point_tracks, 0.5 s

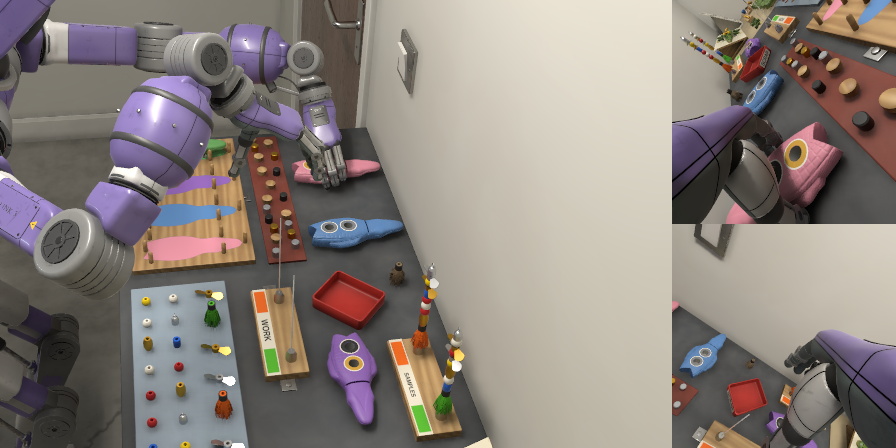R -91 -84 1306, -6 76 65, 98 -9 18, 96, tips 15 -12 123, 21 106 124, 4 106 125, -13 107 122. L -20 -110 1778, 19 72 67, -15 -65 74, 68, tips 15 -7 124, 21 -90 125, 4 -89 125, -12 -85 121. Base. Camera 1088, 6 -76 -65
0: (274.4, 96.8, 1.228)
1: (234.3, 169.0, 1.295)
2: (312.2, 163.2, 1.316)
3: (0.015, -0.012, 0.123)
4: (0.021, 0.106, 0.124)
5: (0.004, 0.106, 0.125)
6: (-0.013, 0.107, 0.122)
10: (312.7, 120.7, 1.698)
11: (322.2, 155.3, 1.811)
12: (328.5, 181.6, 1.746)
13: (0.015, -0.007, 0.124)
14: (0.021, -0.090, 0.125)
15: (0.004, -0.089, 0.125)
16: (-0.012, -0.085, 0.121)
base: (0.000, 0.000, 0.000)

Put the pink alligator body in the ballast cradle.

0: (274.2, 96.7, 1.228)
1: (234.1, 168.9, 1.295)
2: (312.0, 163.1, 1.316)
10: (286.0, 110.9, 1.630)
11: (298.4, 149.8, 1.737)
12: (303.4, 172.0, 1.683)
13: (0.016, -0.029, 0.122)
14: (0.021, -0.076, 0.125)
15: (0.004, -0.081, 0.124)
16: (-0.012, -0.084, 0.121)
